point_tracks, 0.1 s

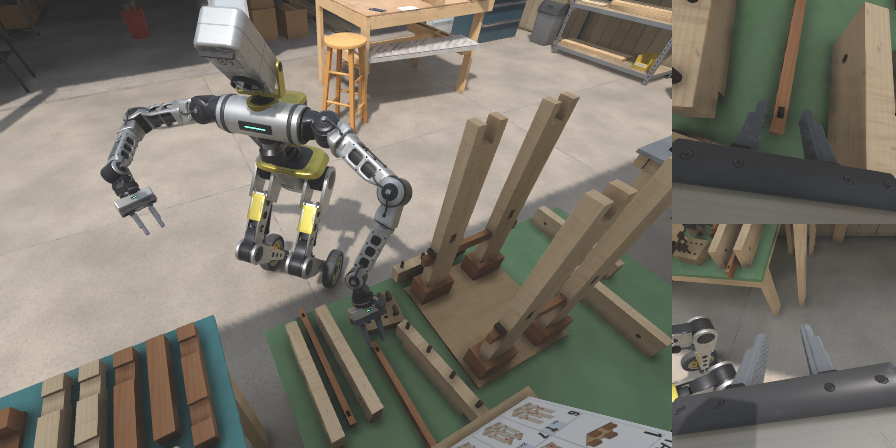R -590 11 1076, 53 84 11, -69 50 -52, 39. L 125 365 1047, 30 95 10, -90 31 -30, 39. Base. Camera 1077, -1 -71 -71
0: (130.7, 194.8, 1.062)
1: (161.5, 221.8, 1.091)
2: (143.8, 231.0, 1.060)
10: (363.7, 303.4, 1.036)
11: (366.5, 342.6, 1.038)
12: (382.6, 334.9, 1.056)
base: (0.000, 0.000, 0.000)

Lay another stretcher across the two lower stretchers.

10: (364.3, 304.6, 1.036)
11: (367.1, 343.8, 1.039)
12: (383.2, 336.0, 1.057)
